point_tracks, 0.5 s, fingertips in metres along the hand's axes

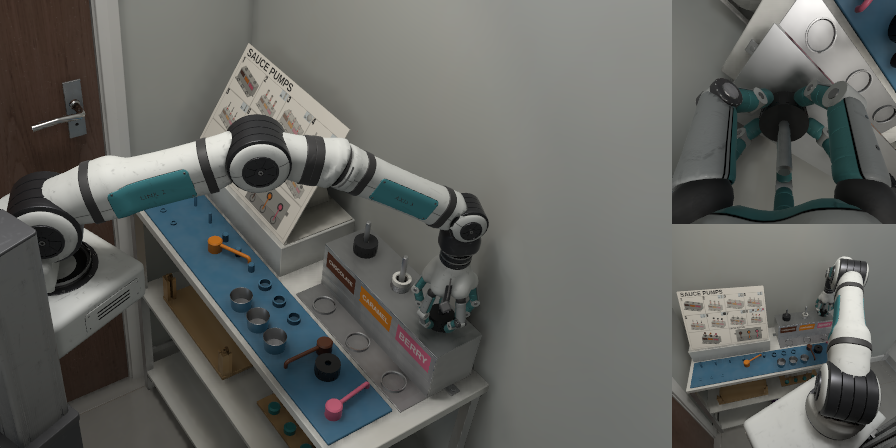R 208 181 1654, -9 76 64, -39 -62 68, 47, tips 0 -32 146, 30 -10 146, 19 25 146, -18 25 146, -30 -9 146. Base. Camera 1330, 9 -76 -64
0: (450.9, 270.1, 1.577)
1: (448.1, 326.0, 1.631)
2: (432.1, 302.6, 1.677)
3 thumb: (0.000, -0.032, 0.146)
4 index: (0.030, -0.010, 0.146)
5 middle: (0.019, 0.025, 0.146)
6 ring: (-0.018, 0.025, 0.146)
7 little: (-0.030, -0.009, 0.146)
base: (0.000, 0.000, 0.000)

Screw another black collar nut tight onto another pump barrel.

0: (450.9, 270.0, 1.576)
1: (433.2, 321.5, 1.636)
2: (446.3, 306.9, 1.670)
3 thumb: (0.000, -0.025, 0.143)
4 index: (0.017, -0.005, 0.141)
5 middle: (0.011, 0.016, 0.141)
6 ring: (-0.010, 0.014, 0.141)
7 little: (-0.018, -0.006, 0.142)
